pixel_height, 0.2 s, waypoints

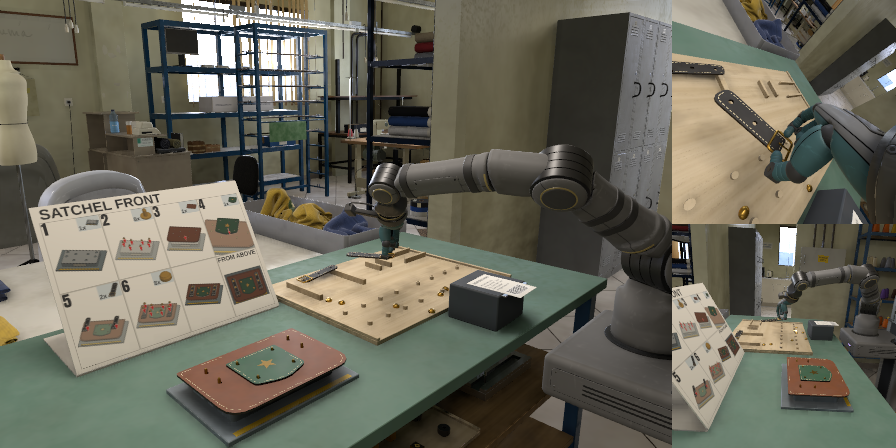R 114 350 1102, -5 100 4, 34 -2 94, 15, tips 14 19 91, 14 57 92, 5 37 53. Base. Camera 450, 0 24 97, 100 1 0

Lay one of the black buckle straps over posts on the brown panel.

R400265099499521500485t501508497i501489495m500500500
